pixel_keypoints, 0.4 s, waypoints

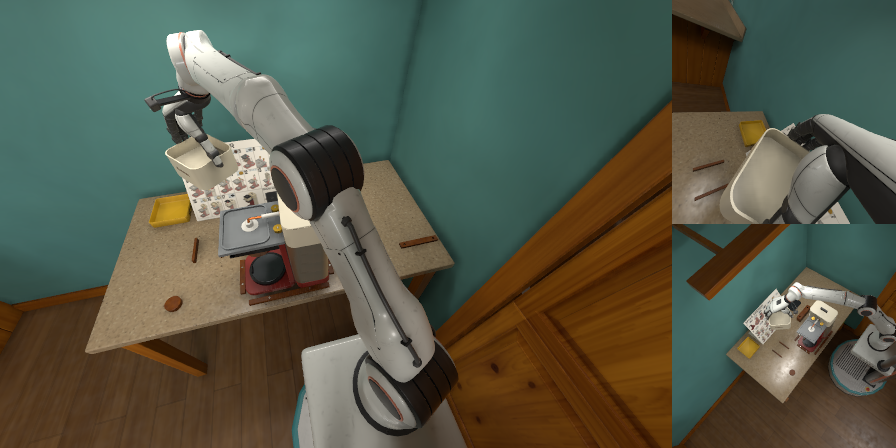R -406 -214 737, 0 65 76, -81 -44 37, 136, tips 21 -21 173, 30 154 174, 6 153 177, -17 152 171, -39 144 147. Base. Camera 827, 0 -64 -77

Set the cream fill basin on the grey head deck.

R359340471387419458368382491t498517503i499485504m501490501r501492502l500502499
